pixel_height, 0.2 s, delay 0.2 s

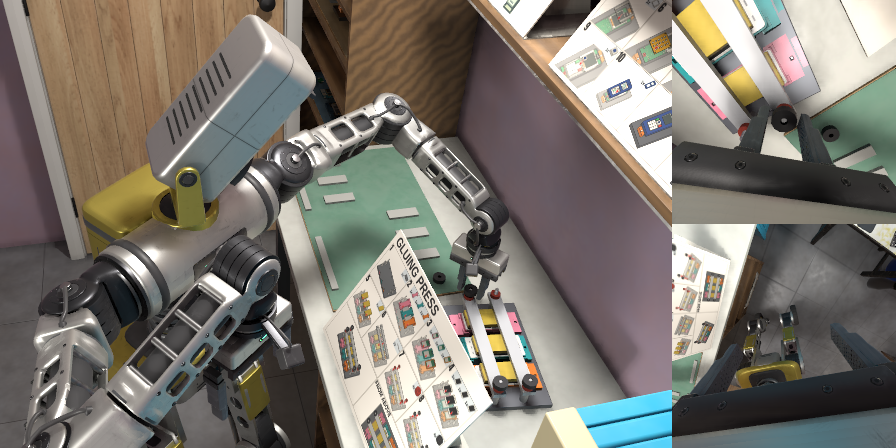R -71 792 581, 0 100 0, -60 0 -80, 110. L 356 1131 1088, 0 100 0, -81 0 59, 36. Base. Camera 1211, 3 66 75, 100 -5 0

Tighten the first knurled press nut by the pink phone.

L470288080500396500501
